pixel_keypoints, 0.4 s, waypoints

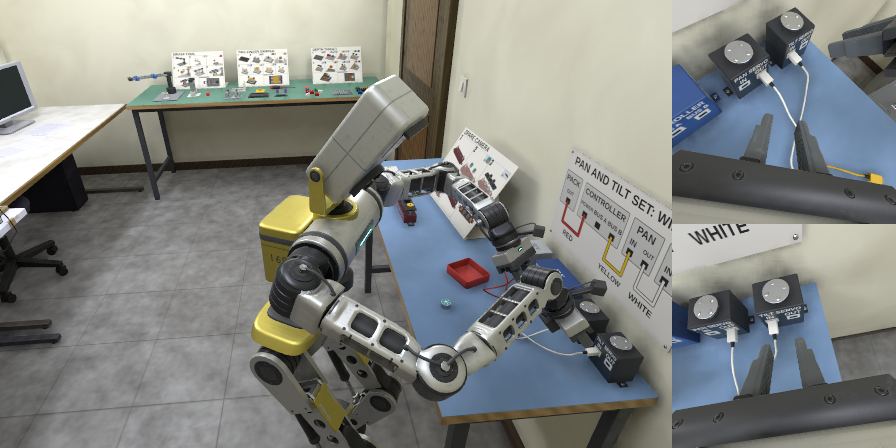R 542 247 948, 64 62 45, 11 51 -86, 28. L 493 164 1082, 45 89 -4, -74 36 -57, 28. Base. Camera 1627, -2 -86 -51

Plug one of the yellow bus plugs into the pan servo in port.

R719618464736650468750674466 L662534503670607499684598489 B499500500
